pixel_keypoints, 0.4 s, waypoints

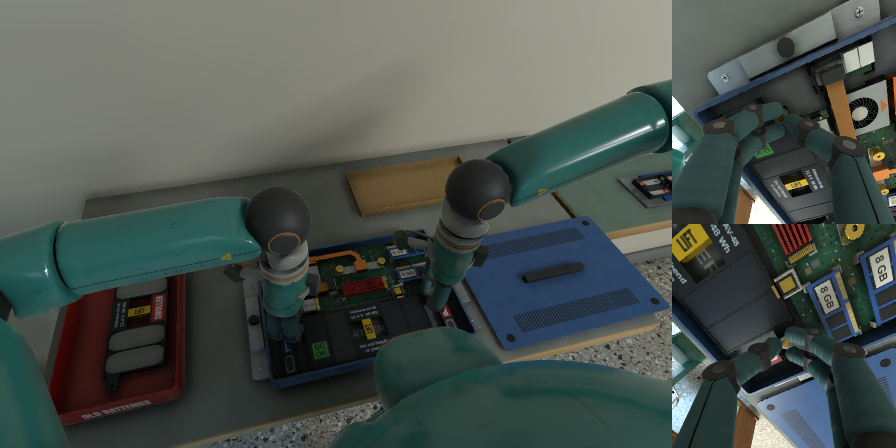R 158 114 633, -3 66 75, 21 -73 65, 2, tips 0 -10 145, 12 9 146, -12 9 147. L -66 149 596, -2 65 76, 22 -74 64, 0, tips 0 9 144, 12 -10 147, -12 -6 145. Base. Camera 592, 2 -65 -76

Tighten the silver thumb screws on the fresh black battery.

R614536502595615498596592506t500496500i500504500m500504500 L450579501460627511452660491t500510501i500492500m500490501
